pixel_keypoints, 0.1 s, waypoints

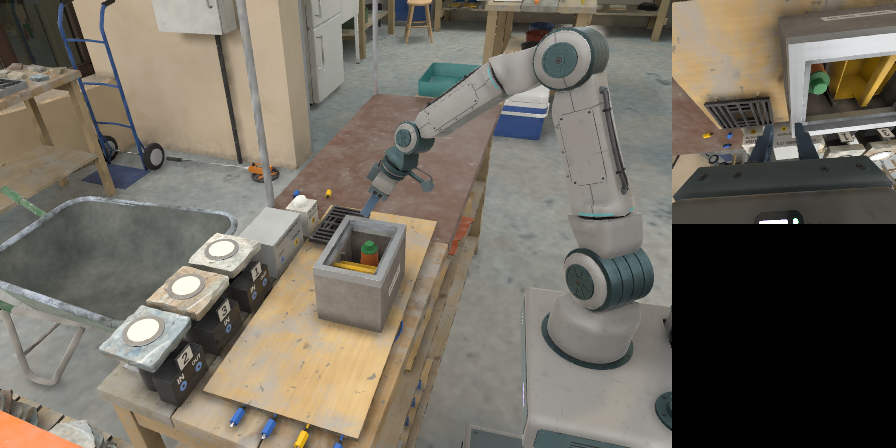R 81 -41 1235, -41 67 62, -35 51 -78, 30. Base. Camera 867, -6 -82 -57

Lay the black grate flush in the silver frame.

R545413537525458534519471535 B500500500
